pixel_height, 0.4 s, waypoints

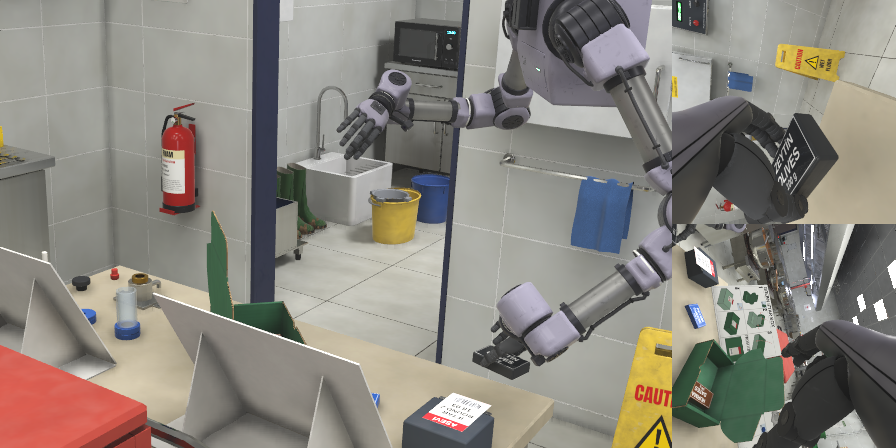R 52 471 2006, -61 74 -28, 8 -30 -95, 96, tips 15 -12 123, 26 105 124, 5 106 125, -16 106 122, -40 102 103. L 337 758 1586, -44 79 43, -71 0 -71, 51, tips 14 -13 124, 23 -79 125, 5 -80 125, -13 -73 122, -34 -73 109. Base. Camera 857, 1 30 95, 100 -4 0

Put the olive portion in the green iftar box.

R350152386500500500500t500500500r500500500 L496356099500498500486t501480497i499512498m500508498r500500500l500500500 B549464543
